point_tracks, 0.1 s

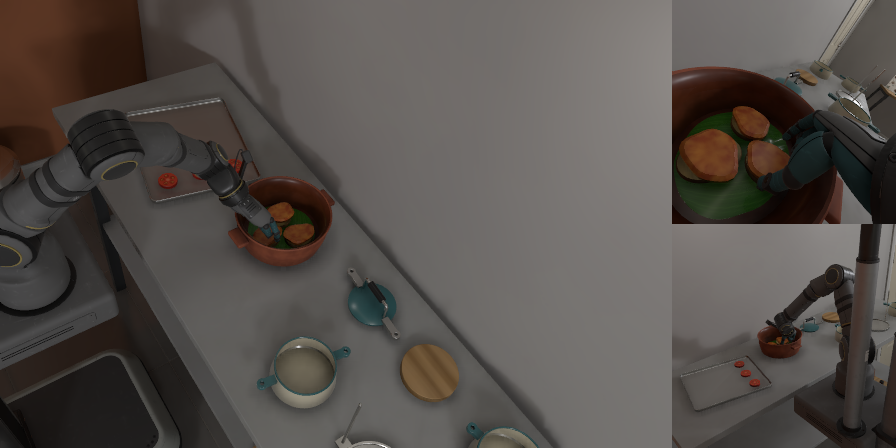R -156 10 1300, 8 43 90, 71 61 -36, 39, tips 12 4 105, 12 75 106, 5 36 62. Base. Camera 1082, 15 -62 -77
0: (254.0, 202.8, 1.192)
1: (256.4, 219.4, 1.311)
2: (274.1, 235.8, 1.289)
3: (0.012, 0.004, 0.105)
4: (0.012, 0.075, 0.106)
5: (0.005, 0.036, 0.062)
base: (0.000, 0.000, 0.000)

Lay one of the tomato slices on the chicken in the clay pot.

0: (256.3, 186.2, 1.156)
1: (258.5, 204.9, 1.275)
2: (276.8, 221.5, 1.253)
3: (0.013, 0.004, 0.105)
5: (0.005, 0.036, 0.063)
